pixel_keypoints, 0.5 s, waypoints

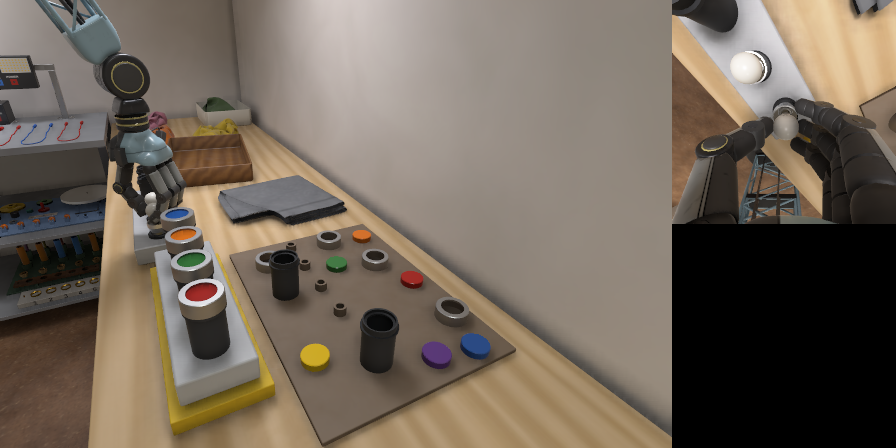R -411 -36 842, -2 88 47, 99 9 -13, 29, tips 0 -25 175, 30 22 177, 0 27 179, -30 21 177. Camera 1279, 2 -89 -46

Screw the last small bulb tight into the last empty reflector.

R305398498317470512317480486t500504499i500500500m500493498r500500500
